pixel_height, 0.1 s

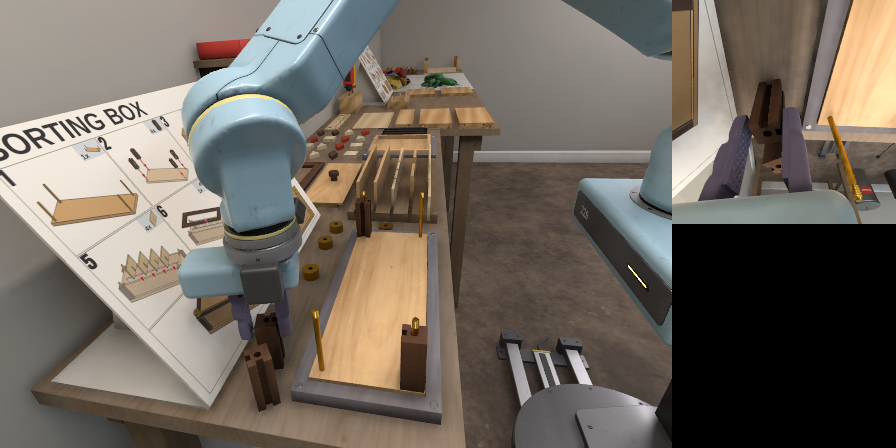R -77 260 292, 0 100 0, 100 0 5, 28. Base. Camera 297, -3 46 89, 100 7 0

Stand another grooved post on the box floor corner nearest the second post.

R278322037500500500472
